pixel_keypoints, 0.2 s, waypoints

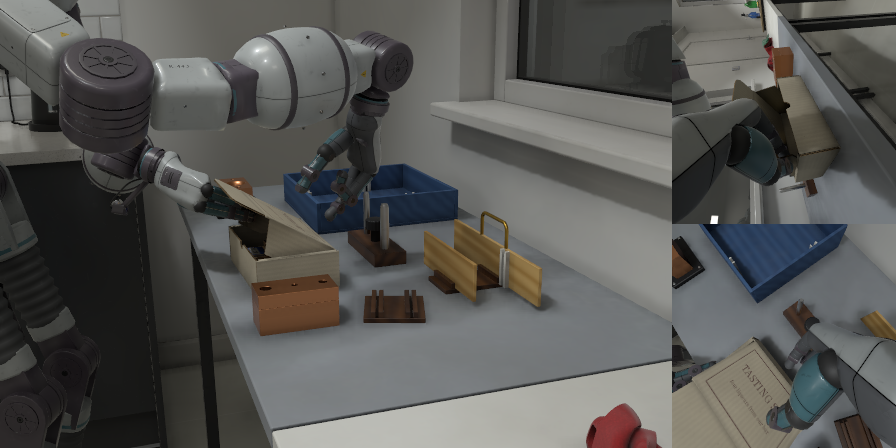R -27 -45 1297, -63 77 -7, 49 47 74, 49, tips 21 11 154, 21 105 155, 9 55 93. L -165 -19 1371, 82 33 47, -44 -16 88, 0, tips 22 -49 153, 25 -68 154, 9 -56 79. Base. Camera 440, -3 -96 -27

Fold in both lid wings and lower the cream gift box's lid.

R529398505473458507493489505t500500500i500500500 L348448500406482501411484498t503493498i501505498 B500500500
